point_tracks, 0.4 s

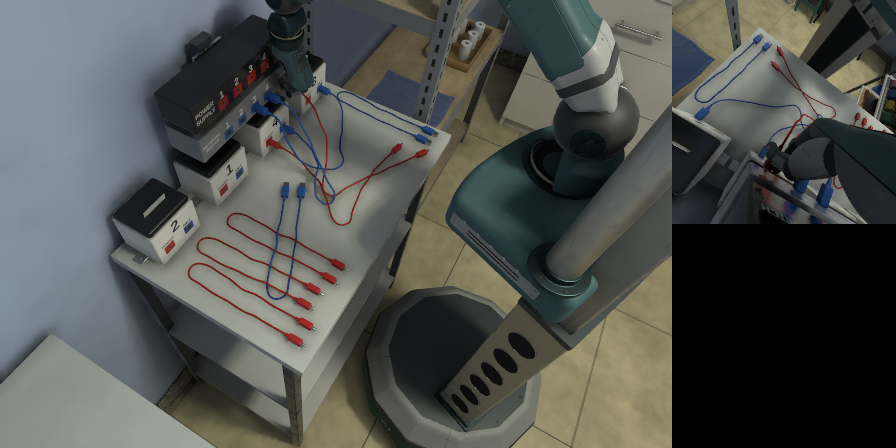R -115 -295 1015, -50 12 86, 58 78 23, 0, tips 45 60 110, 20 47 122, 5 40 64. Base. Camera 841, 5 -56 -82
0: (306.6, 62.8, 0.912)
1: (278.5, 81.6, 1.012)
2: (284.2, 89.5, 1.017)
3: (0.045, 0.060, 0.110)
4: (0.020, 0.047, 0.122)
5: (0.005, 0.040, 0.064)
base: (0.000, 0.000, 0.000)

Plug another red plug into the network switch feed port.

0: (304.4, 62.6, 0.916)
1: (276.5, 81.3, 1.016)
2: (282.1, 89.2, 1.021)
3: (0.033, 0.058, 0.114)
4: (0.020, 0.043, 0.120)
